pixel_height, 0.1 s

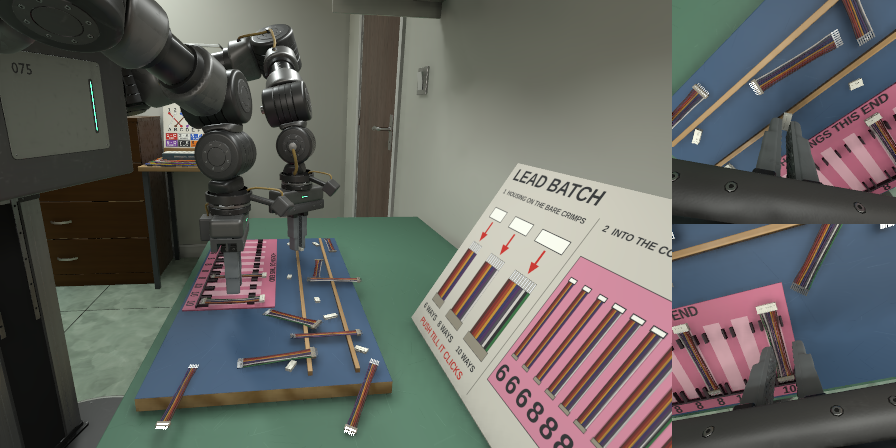R -160 277 594, 1 100 0, 13 0 -99, 19. L -76 279 798, 0 100 0, -70 1 -71, 7. Camera 339, 1 28 96, 100 -2 0

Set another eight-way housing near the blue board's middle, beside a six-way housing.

R233281062500500500500 L290249056499553501493
